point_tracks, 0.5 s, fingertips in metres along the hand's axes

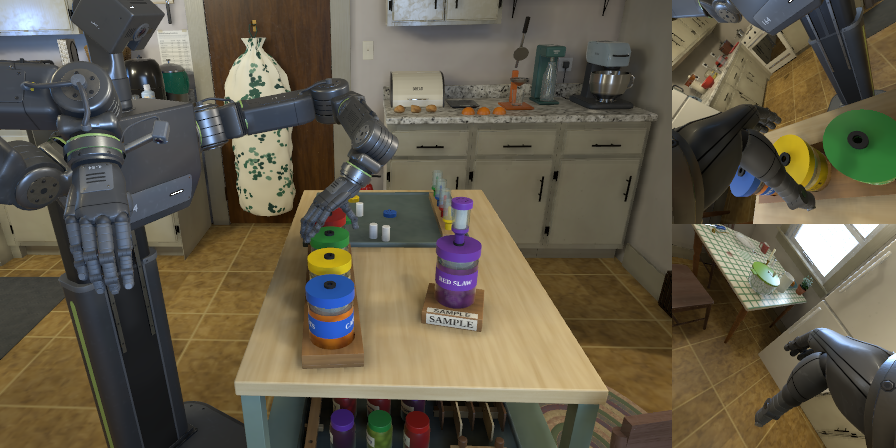R -250 45 583, 3 92 40, 33 37 -87, 81, tips 13 -10 103, 18 89 104, 3 90 105, -11 90 102, -24 88 86. L -12 15 1013, 3 92 40, 93 -18 33, 81, tips 13 17 100, 18 -95 101, 3 -96 102, -11 -97 99, -23 -92 83. Base. Camera 1447, -2 -92 -39
0: (101.7, 163.0, 0.535)
1: (125.8, 243.4, 0.627)
2: (121.7, 280.8, 0.539)
3 thumb: (0.013, -0.010, 0.103)
4 index: (0.018, 0.089, 0.104)
5 middle: (0.003, 0.090, 0.105)
6 ring: (-0.011, 0.090, 0.102)
7 little: (-0.024, 0.088, 0.086)
10: (327.1, 174.6, 0.965)
11: (351.6, 225.9, 1.030)
12: (306.1, 234.8, 0.996)
13 thumb: (0.013, 0.017, 0.100)
14 index: (0.018, -0.095, 0.101)
15 middle: (0.003, -0.096, 0.102)
16 ring: (-0.011, -0.097, 0.099)
17 little: (-0.023, -0.092, 0.083)
base: (0.000, 0.000, 0.000)

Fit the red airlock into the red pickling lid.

0: (105.5, 157.7, 0.541)
1: (128.5, 238.6, 0.632)
2: (124.8, 274.2, 0.545)
10: (327.5, 173.1, 0.971)
11: (351.9, 224.4, 1.036)
12: (306.6, 233.1, 1.002)
13 thumb: (0.012, 0.017, 0.100)
14 index: (0.018, -0.095, 0.100)
16 ring: (-0.010, -0.097, 0.099)
17 little: (-0.024, -0.094, 0.081)
base: (-0.063, 0.108, -0.002)
